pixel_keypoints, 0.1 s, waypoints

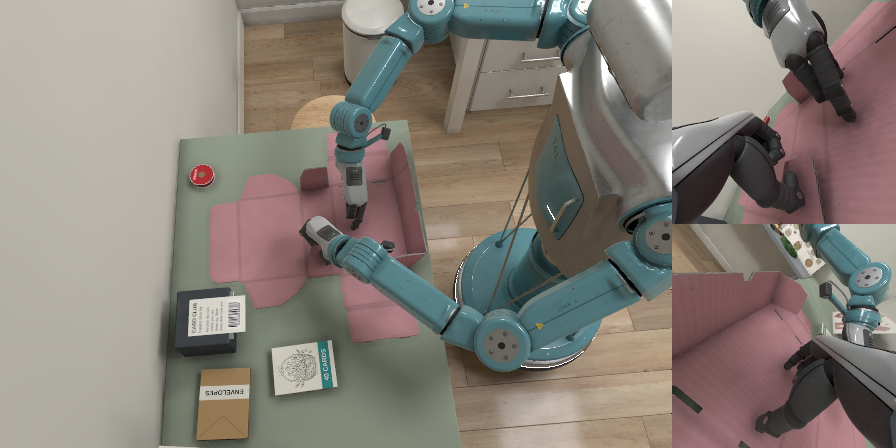R 37 -35 1277, -11 46 88, 11 88 -45, 52, tips 15 0 124, 14 91 125, 6 44 73. L -50 46 1234, -28 35 89, 59 80 -13, 4, tips 16 -20 106, 20 -33 76, 6 -44 74. Base. Camera 1143, -4 -45 -89

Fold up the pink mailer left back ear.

R522439512513461510517498513t500504501i501499500m500500500 L489501493480539493472523494t501499500i500500500m500500501 B500500500
